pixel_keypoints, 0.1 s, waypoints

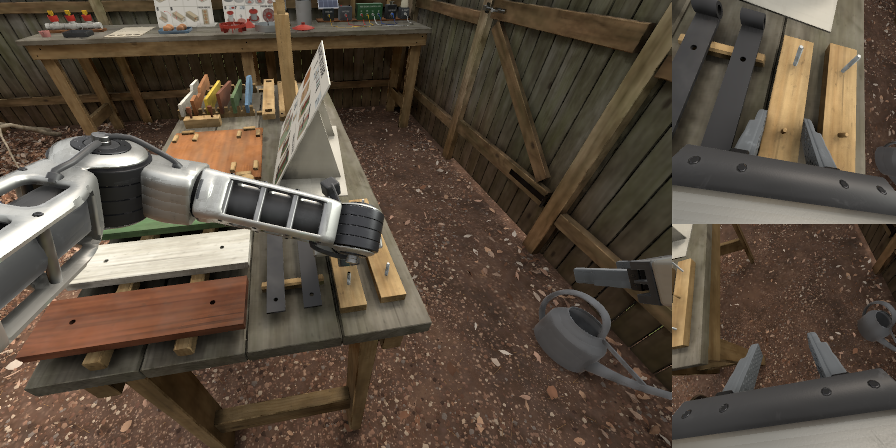R 378 67 403, -12 12 99, 98 -12 14, 60. L 6 40 580, -10 15 98, 99 -11 12, 44. Base. Head 12 42. Camera 436, 0 -74 -67

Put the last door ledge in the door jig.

R871574508736573506784562505 L511513488516522489488526491 B500500500 E498497
